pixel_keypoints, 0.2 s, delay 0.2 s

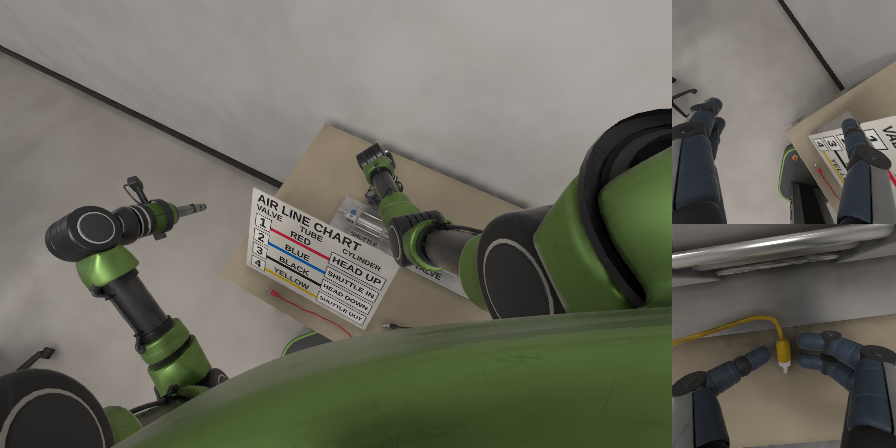R 162 -61 1078, -2 39 92, -86 -47 18, 25, tips 0 -21 129, 12 20 131, -12 21 131. L -382 -13 711, -27 -3 96, 91 -34 25, 126, tips 0 75 145, 12 -74 147, -12 -74 147. Base. Head -19 67. Camera 1822, 0 -40 -92

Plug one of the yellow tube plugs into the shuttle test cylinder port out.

R552449505549477505541470504t500504500i500496500m500496500 L317490500 B500500500
